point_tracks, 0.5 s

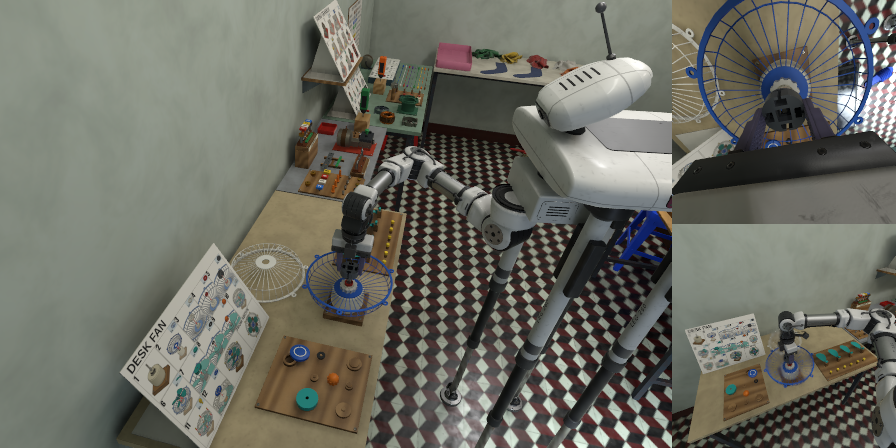R 41 130 1281, -6 79 61, 97 18 -14, 51. Base. Camera 1044, 5 -79 -61
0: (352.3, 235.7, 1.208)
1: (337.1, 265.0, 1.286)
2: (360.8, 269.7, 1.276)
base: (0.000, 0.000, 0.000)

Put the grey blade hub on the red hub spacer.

0: (352.0, 239.3, 1.216)
1: (338.5, 268.6, 1.293)
2: (358.8, 272.6, 1.285)
